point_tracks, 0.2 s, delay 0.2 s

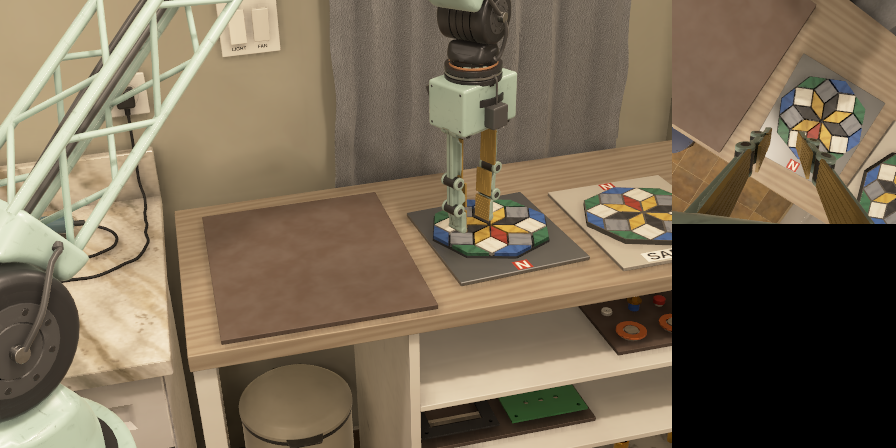R 228 -22 1484, 6 87 49, 79 -34 51, 49. Camera 792, -6 -88 -48
0: (471.2, 144.9, 1.425)
1: (455.5, 216.8, 1.466)
2: (484.7, 203.0, 1.501)

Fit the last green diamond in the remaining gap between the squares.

0: (486.3, 87.0, 1.373)
1: (450.0, 167.9, 1.402)
2: (517.6, 146.3, 1.459)
